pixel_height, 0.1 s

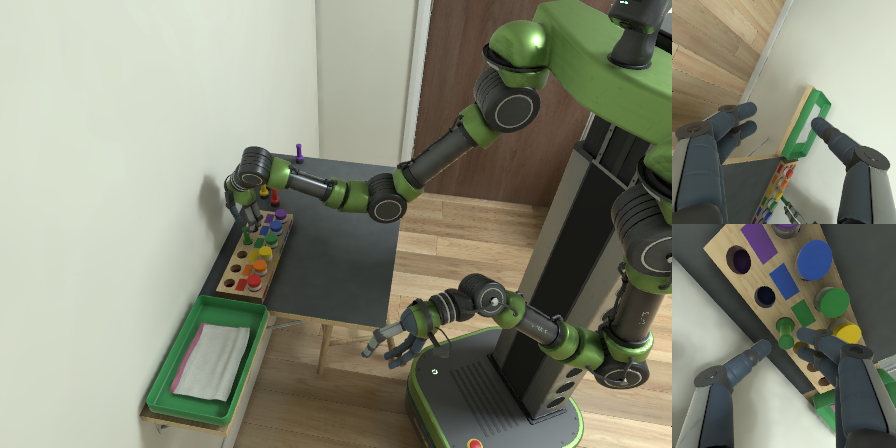R -253 950 1000, -1 100 -4, 78 -1 -63, 28, tips 0 -23 145, 12 22 147, -12 22 147. L 92 883 544, -67 71 -23, -67 -71 -23, 60, tips 0 39 145, 12 -38 146, -12 -38 147. Base. Camera 1045, 0 69 72, 100 0 0

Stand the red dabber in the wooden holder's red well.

R244222099500500500501t500500500i500500500m500500500 L380354162500500500501t500500500i500500500m500500500 B500500500
